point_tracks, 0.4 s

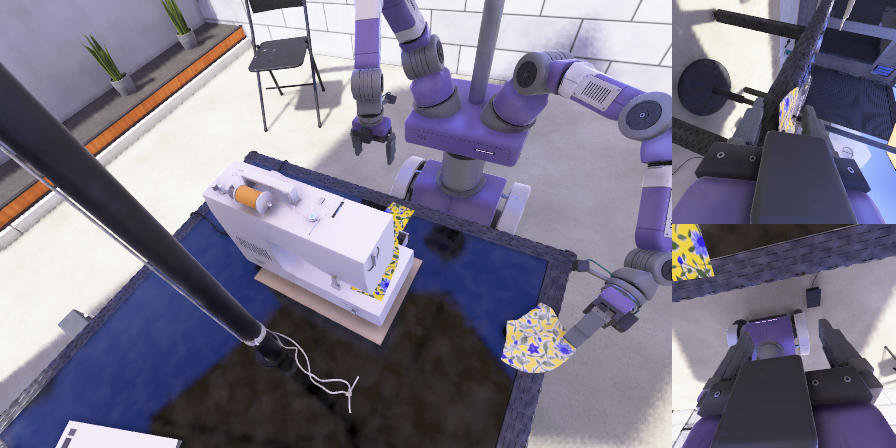R 112 -204 981, 17 59 79, -85 -33 42, 94. L 476 236 680, -73 68 2, -40 -41 -82, 55. Camera 1477, -17 -59 -79
0: (370.0, 119.1, 0.886)
1: (391.3, 158.1, 0.957)
2: (356.4, 148.7, 1.005)
10: (614.5, 299.7, 0.678)
11: (573.5, 337.2, 0.649)
12: (566.9, 341.9, 0.711)

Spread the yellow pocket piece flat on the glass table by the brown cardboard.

10: (611.9, 301.5, 0.678)
11: (568.8, 341.3, 0.671)
12: (567.1, 342.4, 0.687)
